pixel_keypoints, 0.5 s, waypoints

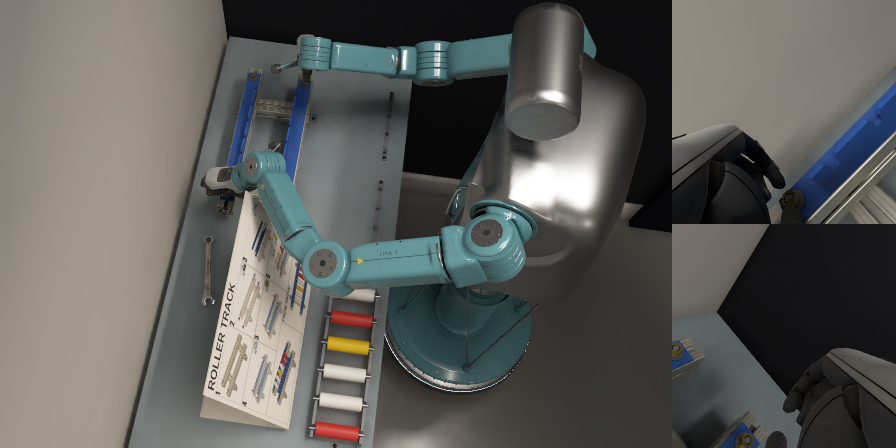R -74 -378 1760, -4 42 91, -4 -91 41, 12, tips 17 27 107, 17 66 108, 6 43 74. L -255 -68 1674, -4 42 91, 98 19 -4, 12, tips 18 -28 106, 17 -66 108, 6 -43 74. Base. Camera 2365, 4 -42 -91

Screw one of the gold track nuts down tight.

R469221500469275501469262499t500500500i500500500m500501500 L407407474418448475403445475t500501501i500500500m500500500
